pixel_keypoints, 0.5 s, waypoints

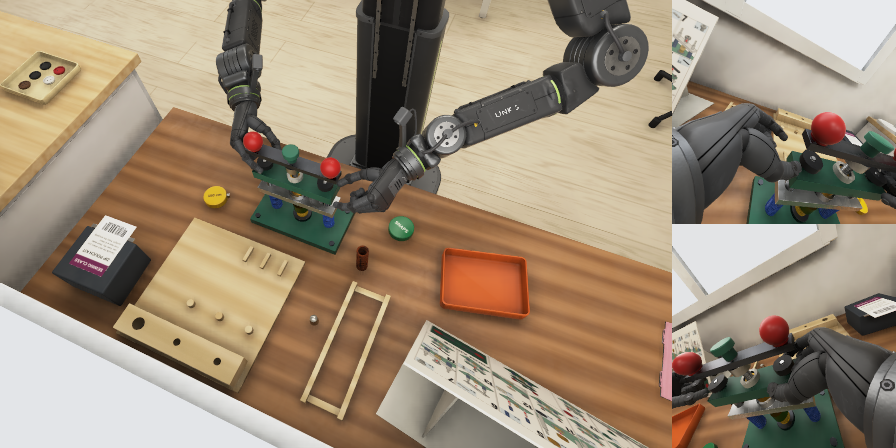R -125 -126 795, 71 70 5, -64 68 -36, 22, tips 13 19 104, 13 71 106, 5 37 62, -8 34 56, -18 33 50. L 9 -54 751, -89 10 44, 14 -87 48, 20, tips 12 -16 104, 13 -62 105, 5 -36 63, -8 -34 56, -18 -33 50. Base. Camera 798, -3 -48 -87

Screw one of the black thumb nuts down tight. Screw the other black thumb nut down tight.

R381319513432377511419394514t500497500i499488499m500500500r500500500l500500500 L568438500t500500500i500501500m499499500r500500500l500500500 B500500500
